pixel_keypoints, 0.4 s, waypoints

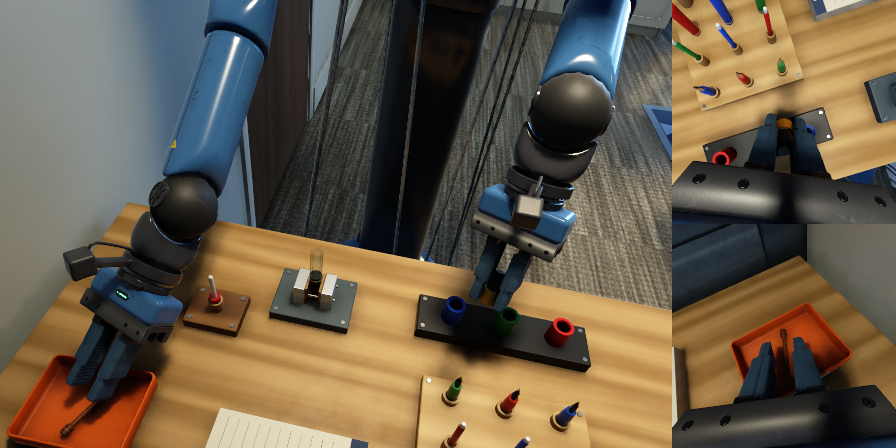R -276 178 545, -45 89 -5, -85 -41 33, 24. L 187 83 580, -23 89 39, -78 -41 48, 20. Base. Camera 580, 6 -69 -73

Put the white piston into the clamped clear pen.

R308474358304639449276609454 L692466499646596491661607508 B500500500
